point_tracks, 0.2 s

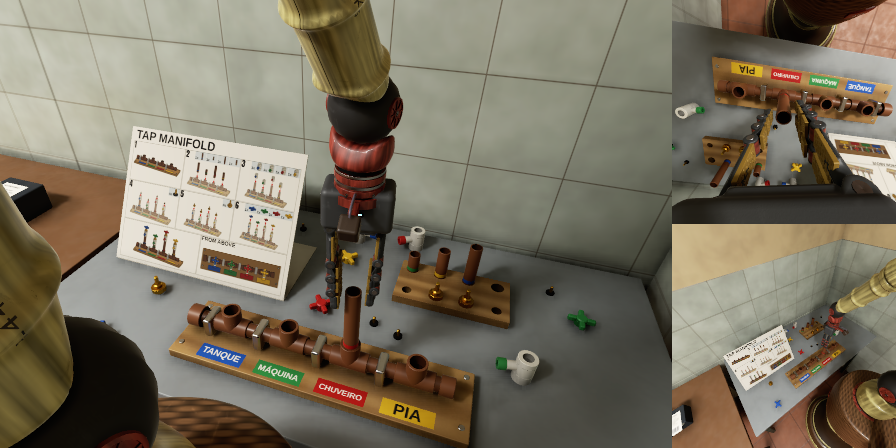R 26 98 638, -2 83 56, -99 -9 10, 37. Base. Camera 638, 2 -82 -57
0: (356.2, 221.9, 0.570)
1: (371.4, 291.4, 0.635)
2: (333.4, 287.2, 0.640)
base: (0.000, 0.000, 0.000)

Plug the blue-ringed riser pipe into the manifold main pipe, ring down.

0: (359.8, 203.5, 0.558)
1: (377.3, 276.6, 0.622)
2: (333.7, 271.9, 0.628)
